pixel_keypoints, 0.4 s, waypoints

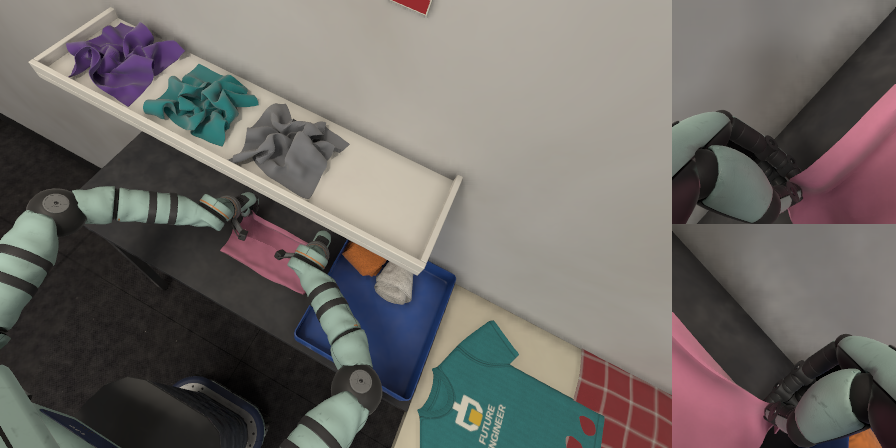R -46 69 1014, -8 37 93, 44 -82 36, 0, tips 14 40 102, 17 46 105, 4 43 103. L -245 -33 1040, -7 37 93, -48 80 -35, 0, tips 11 -38 102, 19 -45 105, 5 -45 104. Base. Camera 1776, 12 -45 -89

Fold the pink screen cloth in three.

R480521472479542478483533477t503521488i499481491m500495497 L401459473409487479413478478t505478488i498517491m500508496 B500500500
